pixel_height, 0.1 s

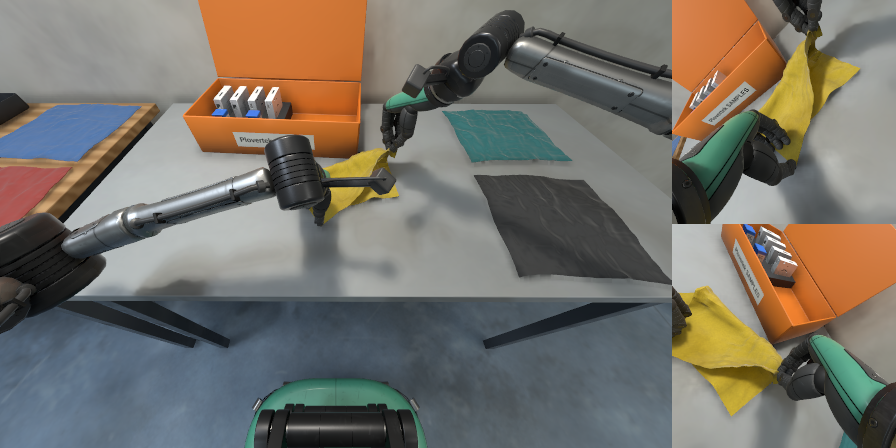R 124 287 421, 0 100 -2, -55 2 84, 0, tips 15 46 121, 18 58 125, 4 55 124, -12 51 122, -28 53 109. L -32 355 293, -1 100 1, 0 1 -100, 24, tips 15 -28 124, 21 -66 125, 4 -67 125, -12 -67 122, -28 -69 109. Base. Head 0 38. Camera 370, 0 80 60, 100 0 0

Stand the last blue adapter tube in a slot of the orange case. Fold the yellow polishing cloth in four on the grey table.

R392146082500500500500t505523487i502482492m500493497r500500500l500500500 L320213011499500500501t500500500i500501500m500501500r500501500l500501500 B500500500 E501500
